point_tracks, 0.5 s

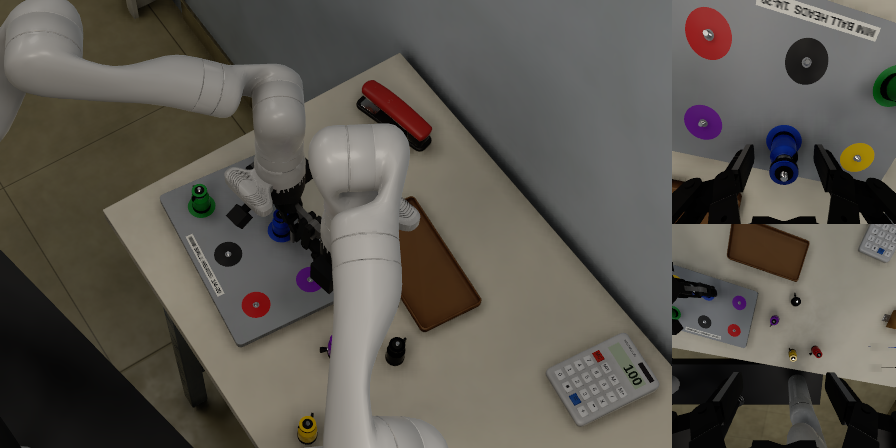R 15 83 1438, -3 49 87, 71 62 -33, 85. L -87 -9 1772, -3 49 87, -68 -65 34, 65. Camera 1594, 3 -49 -87
0: (350.6, 242.9, 1.333)
1: (317.9, 261.3, 1.455)
2: (376.5, 313.9, 1.420)
10: (279.2, 177.1, 1.668)
11: (262.7, 199.7, 1.787)
12: (298.2, 234.6, 1.757)

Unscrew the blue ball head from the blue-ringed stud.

10: (279.3, 177.1, 1.667)
11: (274.3, 207.7, 1.780)
12: (286.6, 226.9, 1.763)
